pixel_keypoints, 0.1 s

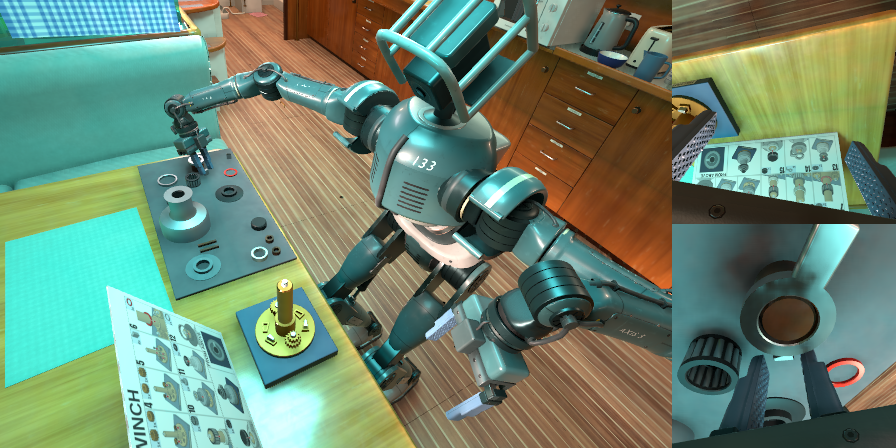R -434 -186 1221, 22 81 54, 44 -58 69, 28. L 163 220 548, -42 67 61, 6 69 -72, 110. Base. Camera 772, 9 -73 -68

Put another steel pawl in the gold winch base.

R354367502365422502375411502 L662658500 B500500500
